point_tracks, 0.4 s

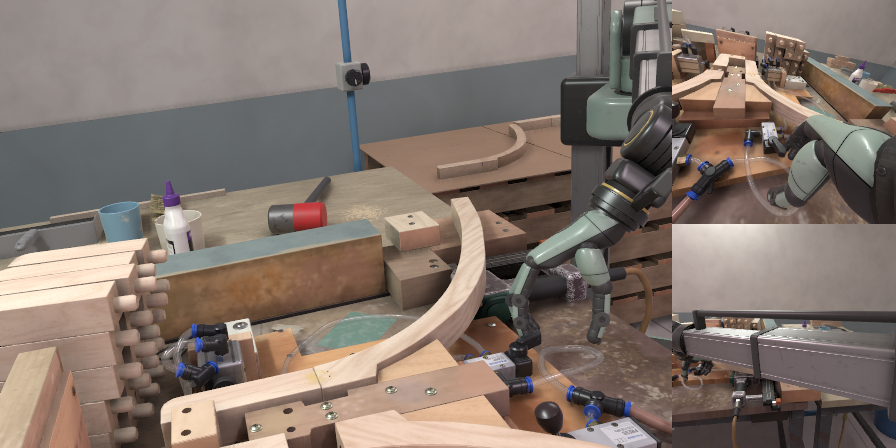R 255 120 755, 2 100 -1, -94 2 34, 54, tips 15 14 124, 19 87 125, 4 79 125, -12 80 121. Camera 416, -10 -94 -32
0: (559.5, 222.9, 0.756)
1: (597.0, 330.9, 0.742)
2: (527.3, 328.5, 0.767)
3: (0.015, 0.014, 0.124)
4: (0.019, 0.087, 0.125)
5: (0.004, 0.079, 0.125)
6: (-0.012, 0.080, 0.121)

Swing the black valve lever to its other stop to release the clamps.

0: (540.3, 190.3, 0.761)
1: (583.6, 296.6, 0.745)
2: (504.5, 295.9, 0.773)
3: (0.015, 0.002, 0.124)
4: (0.023, 0.073, 0.125)
5: (0.004, 0.091, 0.125)
6: (-0.012, 0.091, 0.121)
